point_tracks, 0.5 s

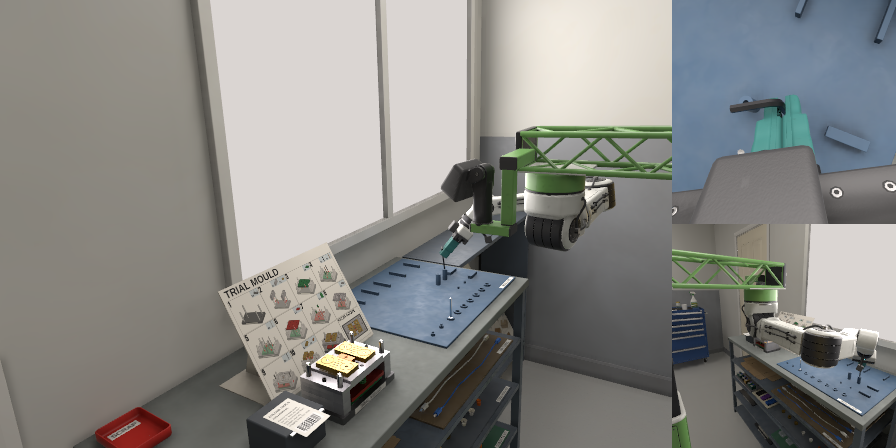R 387 103 1849, -56 78 28, 10 -28 96, 5. Base. Camera 717, -6 -96 -26
0: (465.2, 225.9, 1.815)
1: (444.1, 253.2, 1.837)
2: (443.4, 251.0, 1.861)
base: (0.000, 0.000, 0.000)

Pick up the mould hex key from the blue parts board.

0: (470.0, 230.3, 1.817)
1: (446.0, 255.1, 1.840)
2: (445.5, 253.2, 1.860)
